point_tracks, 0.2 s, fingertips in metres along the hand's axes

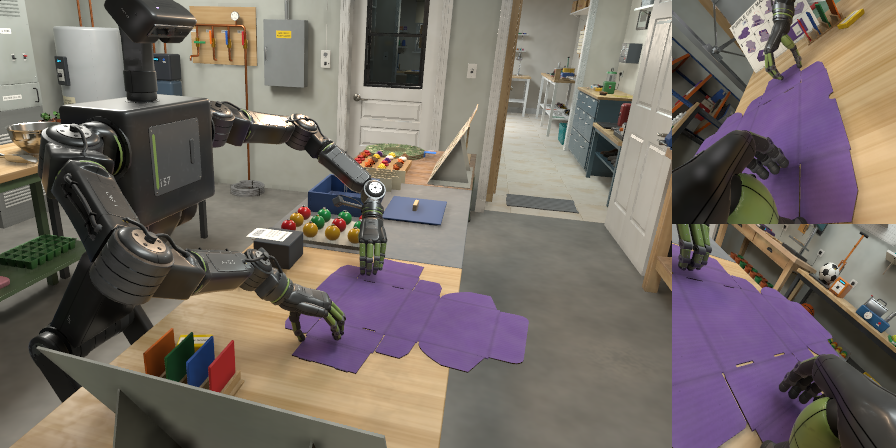R -39 233 1097, 14 88 45, 97 -20 10, 57, tips 15 11 124, 21 82 125, 4 82 125, -12 83 121, -28 85 110. L 80 120 1418, -5 98 18, 4 -17 98, 58, tips 15 -10 125, 21 -83 125, 4 -83 125, -12 -83 122, -27 -82 111. Base. Camera 617, 3 -94 -34
0: (307.9, 285.0, 1.043)
1: (299.4, 335.1, 1.093)
2: (334.1, 327.1, 1.101)
3 thumb: (0.015, 0.011, 0.124)
4 index: (0.021, 0.082, 0.125)
5 middle: (0.004, 0.082, 0.125)
6 ring: (-0.012, 0.083, 0.121)
7 little: (-0.028, 0.085, 0.110)
10: (366.2, 223.6, 1.397)
11: (363.3, 262.4, 1.456)
12: (363.8, 269.5, 1.380)
13 thumb: (0.015, -0.010, 0.125)
14 index: (0.021, -0.083, 0.125)
15 middle: (0.004, -0.083, 0.125)
16 ring: (-0.012, -0.083, 0.122)
17 little: (-0.027, -0.082, 0.111)
base: (0.000, 0.000, 0.000)

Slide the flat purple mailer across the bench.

0: (315.5, 291.5, 1.022)
1: (307.5, 342.2, 1.072)
2: (342.6, 334.0, 1.079)
3 thumb: (0.012, 0.012, 0.125)
5 middle: (0.004, 0.083, 0.125)
10: (369.6, 226.8, 1.381)
11: (366.1, 266.2, 1.438)
12: (367.5, 273.2, 1.365)
13 thumb: (0.014, -0.013, 0.125)
16 ring: (-0.012, -0.083, 0.121)
17 little: (-0.027, -0.085, 0.109)
